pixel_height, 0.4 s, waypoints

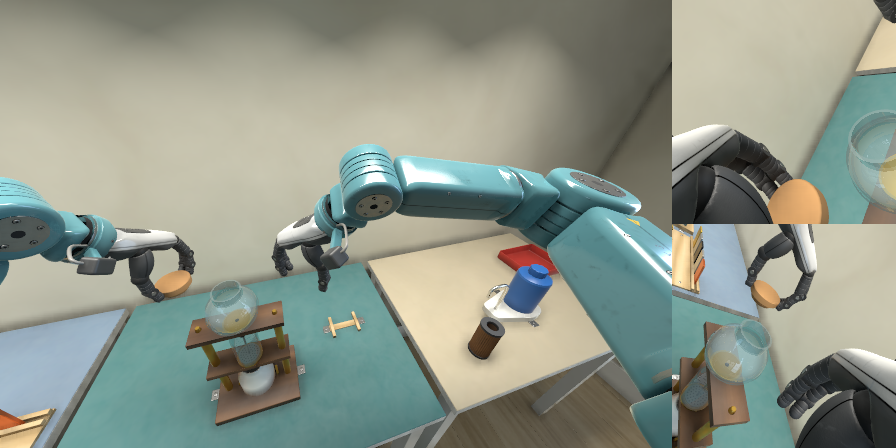R -59 294 292, 0 100 3, -87 -1 49, 67, tips 15 6 124, 21 88 126, 4 88 125. L -305 312 297, 0 100 0, -19 0 -98, 50, tips 16 -15 124, 22 -80 125, 5 -79 125. Base. Camera 690, 0 53 85, 100 0 0

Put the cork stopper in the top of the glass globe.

R348285368498500500501t500499500i500500500m500500500 L211275400499505500485t501481497i499512498m500507499 B500500500
